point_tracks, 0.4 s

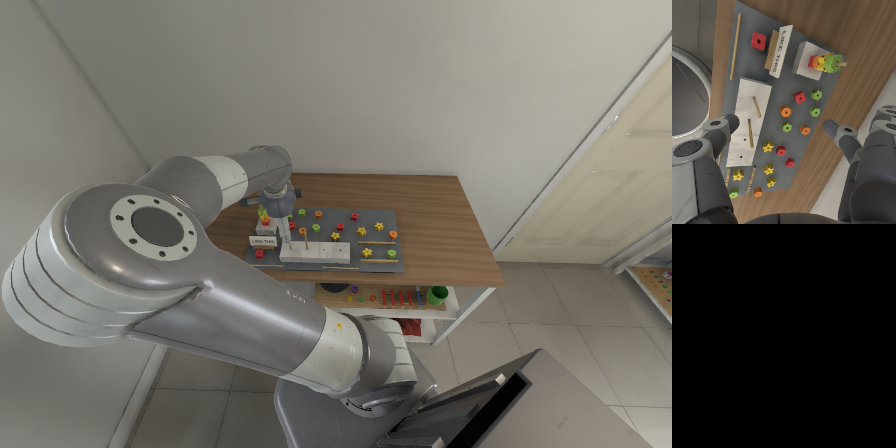R -170 -23 816, -7 39 92, -21 -91 37, 116, tips 0 -74 176, 30 120 161, 0 65 178, -30 124 157. Base. Head -33 49. Camera 788, 0 -66 -75
0: (277.5, 198.4, 0.706)
1: (285.6, 235.2, 0.791)
2: (280.1, 197.9, 0.841)
3: (0.000, -0.074, 0.176)
4: (0.030, 0.120, 0.161)
5: (0.000, 0.065, 0.178)
6: (-0.030, 0.124, 0.157)
base: (0.000, 0.000, 0.000)
head: (-0.578, 0.854)

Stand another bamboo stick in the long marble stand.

0: (278.8, 197.6, 0.703)
1: (287.6, 231.1, 0.791)
2: (274.1, 204.7, 0.826)
3: (0.000, -0.061, 0.176)
4: (0.030, 0.125, 0.156)
5: (0.000, 0.046, 0.177)
6: (-0.030, 0.124, 0.158)
head: (-0.577, 0.854)
